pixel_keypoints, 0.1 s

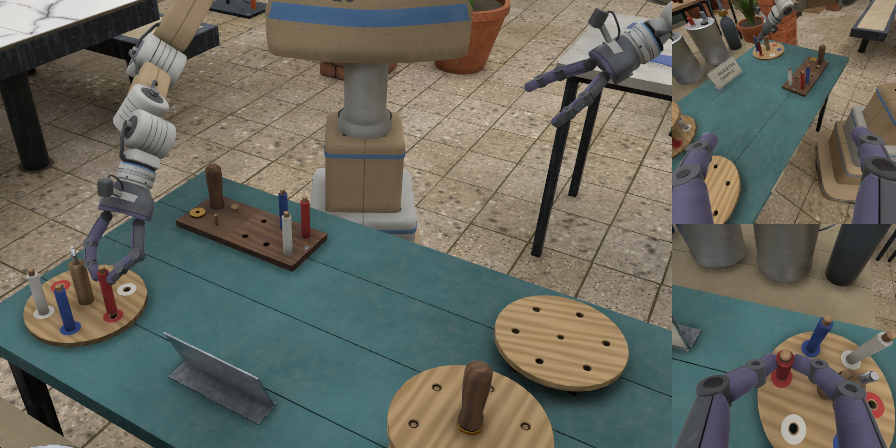R -365 78 1082, -25 96 -15, -94 -20 27, 10, tips 0 -13 145, 0 13 146. L 338 -198 1099, -83 50 27, -4 -52 85, 126, tips 0 75 146, 0 -74 147. Base. Camera 776, 0 -82 -57

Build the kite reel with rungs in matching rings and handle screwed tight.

R294470503276579504267575502t500523488i500466480 L776254500 B500500500
